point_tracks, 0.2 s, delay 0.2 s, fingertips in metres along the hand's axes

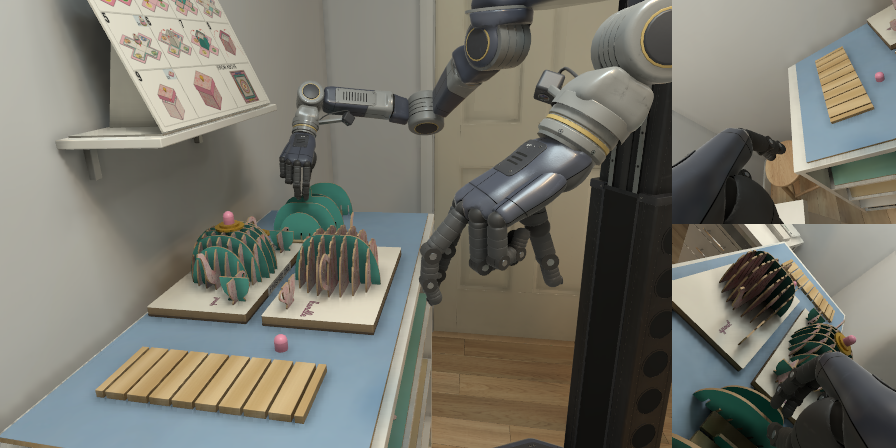R -77 -75 1197, -5 94 35, -15 34 -93, 12, tips 15 33 124, 24 61 125, 6 60 126, -10 41 66, -22 39 60. L 149 54 478, 6 94 32, 99 -9 7, 96, tips 15 12 123, 24 -105 125, 6 -106 126, -10 -40 66, -21 -39 60. Base. Camera 436, -6 -95 -32
0: (304.4, 141.6, 1.156)
1: (304.1, 189.7, 1.212)
2: (301.3, 193.4, 1.182)
3 thumb: (0.015, 0.033, 0.124)
4 index: (0.024, 0.061, 0.125)
5 middle: (0.006, 0.060, 0.126)
6 ring: (-0.010, 0.041, 0.066)
7 little: (-0.022, 0.039, 0.060)
10: (497.7, 155.6, 0.439)
11: (550.2, 274.2, 0.483)
12: (432.1, 285.6, 0.474)
13 thumb: (0.015, 0.012, 0.123)
14 index: (0.024, -0.105, 0.125)
15 middle: (0.006, -0.106, 0.126)
16 ring: (-0.010, -0.040, 0.066)
17 little: (-0.021, -0.039, 0.060)
base: (0.000, 0.000, 0.000)

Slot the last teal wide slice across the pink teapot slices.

0: (305.9, 151.3, 1.162)
1: (305.1, 198.7, 1.218)
2: (302.4, 202.6, 1.188)
4 index: (0.023, 0.061, 0.125)
6 ring: (-0.010, 0.041, 0.067)
10: (497.7, 155.5, 0.440)
11: (550.2, 274.1, 0.483)
12: (432.1, 285.5, 0.474)
13 thumb: (0.015, 0.013, 0.123)
14 index: (0.024, -0.106, 0.125)
17 little: (-0.020, -0.039, 0.060)
